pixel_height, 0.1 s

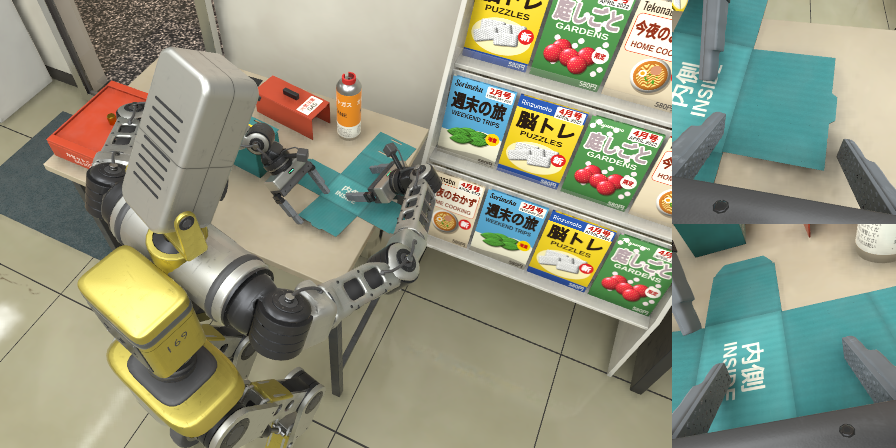R 49 1130 985, -67 57 47, 58 0 82, 101. L -81 1117 906, 55 77 -34, -58 6 -81, 101. Base. Camera 1146, -1 80 60, 100 2 0

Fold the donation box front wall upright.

R362185005498500498500 L311205021 B500500500
